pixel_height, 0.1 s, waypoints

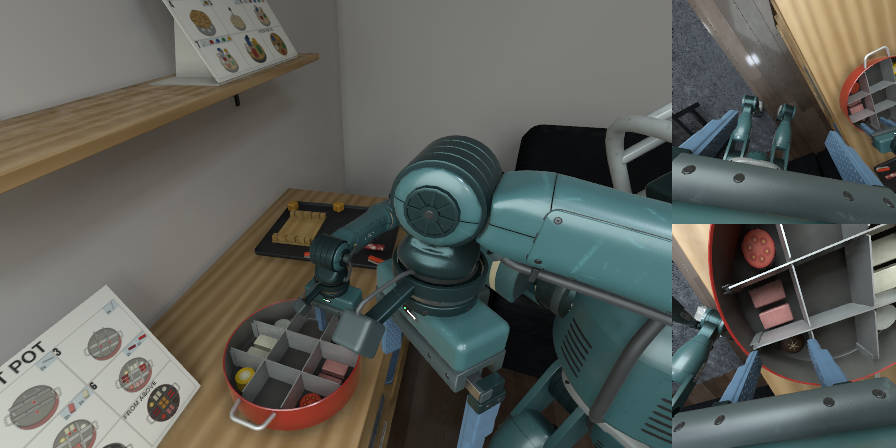R -35 613 570, 0 100 2, -87 -1 49, 58. L 68 323 226, 0 100 0, -44 0 90, 110. Base. Camera 725, -3 52 85, 100 6 0

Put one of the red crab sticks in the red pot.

R339315118500518499500 L425383402 B500500500
